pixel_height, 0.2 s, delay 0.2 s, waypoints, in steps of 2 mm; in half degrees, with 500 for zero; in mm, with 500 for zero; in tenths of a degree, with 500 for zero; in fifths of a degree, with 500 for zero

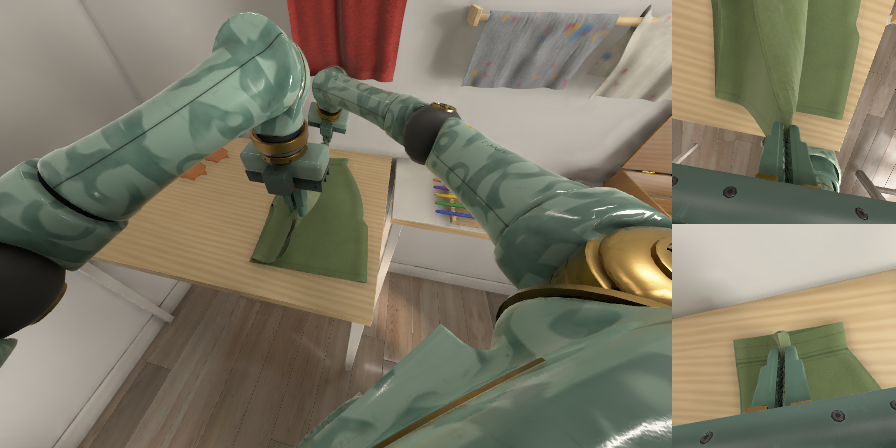R -29 364 695, -8 86 50, 98 17 -14, 4. L -66 276 280, 2 99 10, 97 0 -23, 4. Base. Head -34 49. Camera 1269, 0 75 66, 100 0 0

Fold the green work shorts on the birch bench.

R326136453500500500496 L298207496500500500496 B500500500 E500500
